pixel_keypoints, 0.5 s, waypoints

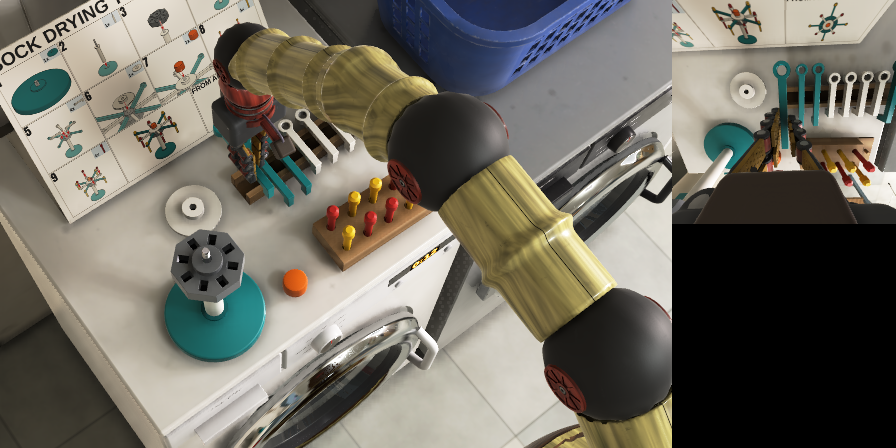R -124 -92 1535, -6 41 91, 79 -54 29, 11. Base. Camera 1496, 5 -41 -91

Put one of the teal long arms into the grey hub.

R374333400372408408385395406 B500500500
